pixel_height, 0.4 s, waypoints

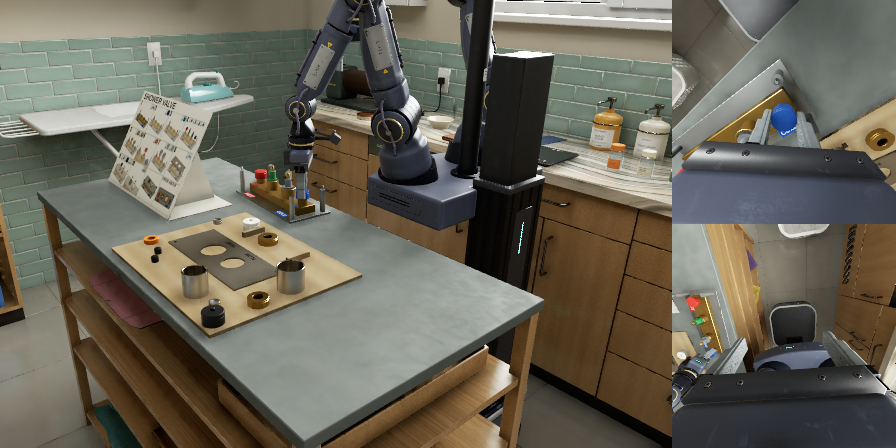R 59 217 1783, 0 100 0, 76 0 65, 110. L -84 498 1419, 0 100 0, -6 0 -100, 34. Base. Camera 563, 0 38 92, 100 -1 0

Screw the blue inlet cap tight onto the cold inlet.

R354065346 L301191066500506500489 B500500500
